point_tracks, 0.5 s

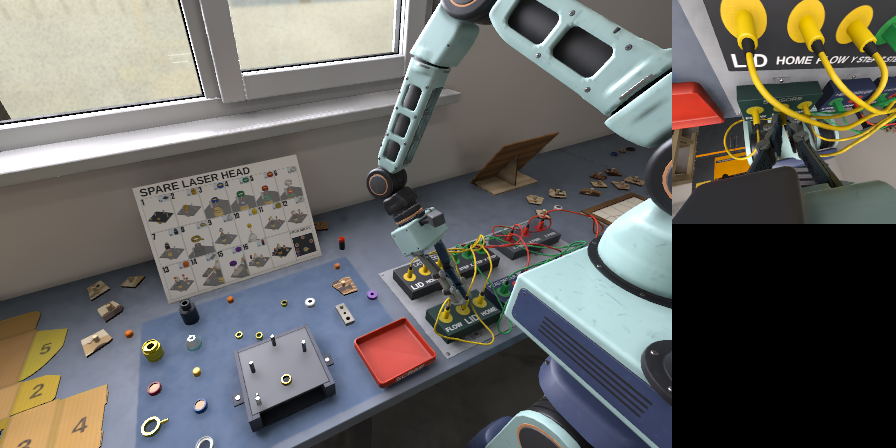R 256 145 691, 53 85 -3, 72 -43 54, 10. Base. Camera 587, -4 -82 -57
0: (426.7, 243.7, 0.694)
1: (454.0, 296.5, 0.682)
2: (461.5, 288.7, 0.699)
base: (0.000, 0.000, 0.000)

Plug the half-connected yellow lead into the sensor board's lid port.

0: (425.9, 248.6, 0.702)
1: (454.0, 299.7, 0.693)
2: (459.0, 294.4, 0.704)
